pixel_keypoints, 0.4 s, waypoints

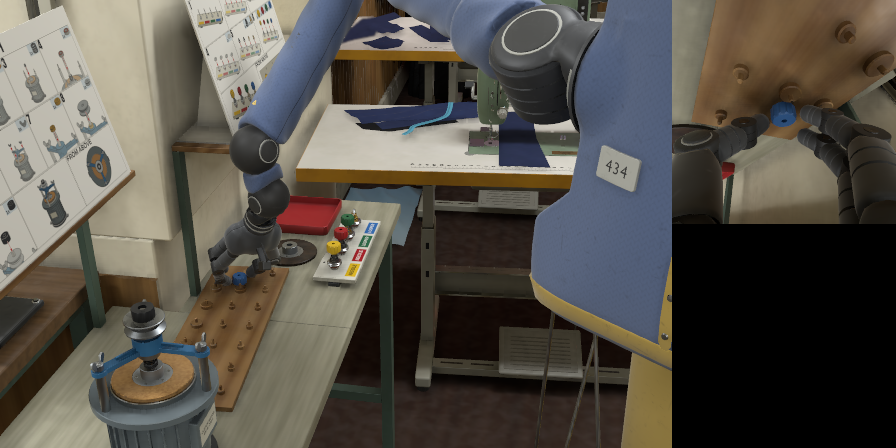R -199 97 1859, -29 55 78, -92 6 -39, 34, tips 0 -29 176, 15 28 178, -15 27 179. Base. Camera 936, -4 -90 -44

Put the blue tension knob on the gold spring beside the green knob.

R416525501413570500392572501t500504500i500495500m500495500 B500500500
